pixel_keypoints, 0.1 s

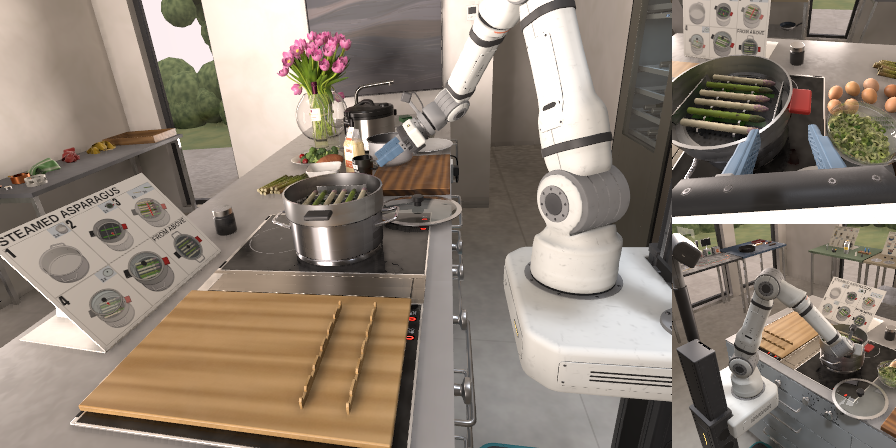R 121 -179 1141, -77 57 28, 1 -44 90, 57. Base. Camera 1419, -11 -91 -39

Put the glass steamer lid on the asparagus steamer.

R597371505559415523563402520 B500500500
